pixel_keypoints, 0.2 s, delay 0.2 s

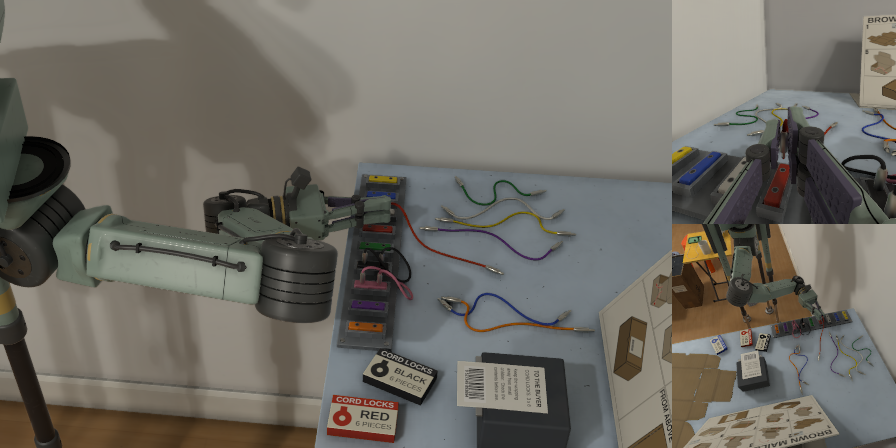R 69 -28 1510, 99 -9 11, 15 64 -76, 7. Base. Camera 1015, 0 -77 -64

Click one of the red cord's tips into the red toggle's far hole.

R468483501540468499543479503 B500500500
